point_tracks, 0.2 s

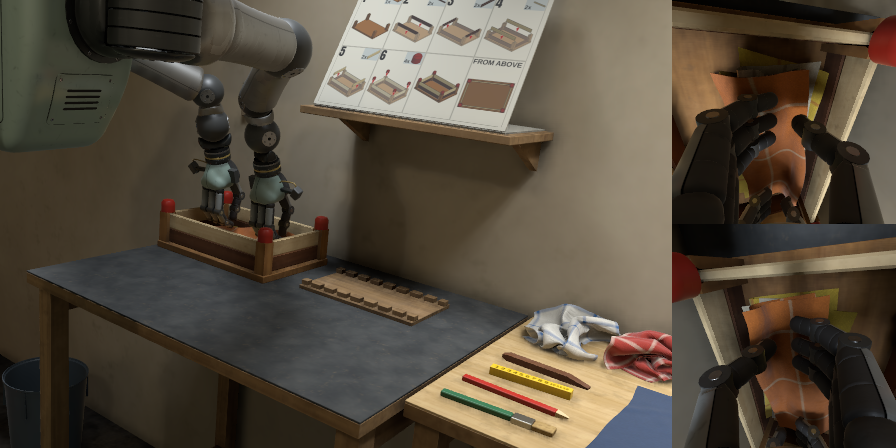R -134 20 1593, 10 90 43, -60 40 -69, 14, tips 0 -17 145, 23 15 147, 0 15 147, -23 15 147. L -260 -17 1683, 8 89 45, 61 -40 69, 14, tips 0 17 145, 23 -15 146, 0 -15 147, -23 -15 147. Base. Camera 480, 9 -97 -24
0: (268.7, 183.1, 1.542)
1: (281.0, 228.7, 1.605)
2: (271.0, 234.8, 1.581)
3: (0.000, -0.017, 0.145)
4: (0.023, 0.015, 0.147)
5: (0.000, 0.015, 0.147)
6: (-0.023, 0.015, 0.147)
10: (219.2, 169.8, 1.629)
11: (231.8, 213.2, 1.695)
12: (221.8, 218.8, 1.672)
13: (0.000, 0.017, 0.145)
14: (0.023, -0.015, 0.146)
15: (0.000, -0.015, 0.147)
16: (-0.023, -0.015, 0.147)
base: (0.000, 0.000, 0.000)

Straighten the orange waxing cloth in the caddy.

0: (268.4, 185.8, 1.543)
1: (280.7, 231.3, 1.606)
2: (270.6, 237.5, 1.582)
3: (0.000, -0.018, 0.145)
4: (0.023, 0.014, 0.147)
6: (-0.023, 0.014, 0.147)
10: (219.1, 172.0, 1.631)
11: (231.7, 215.3, 1.696)
12: (221.6, 220.8, 1.673)
13: (0.000, 0.016, 0.145)
